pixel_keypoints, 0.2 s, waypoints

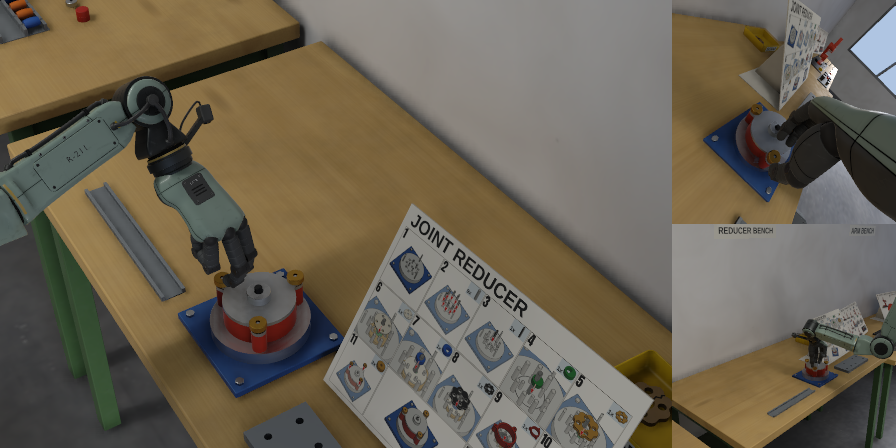R -169 57 1517, 0 75 66, 70 47 -54, 42, tips 20 25 149, 31 86 150, 8 86 150, -13 48 80. Base. Camera 1975, 0 -76 -66

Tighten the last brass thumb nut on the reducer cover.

R376453493362531493404562493t499491500i500509500m500510500r500500500 B500500500
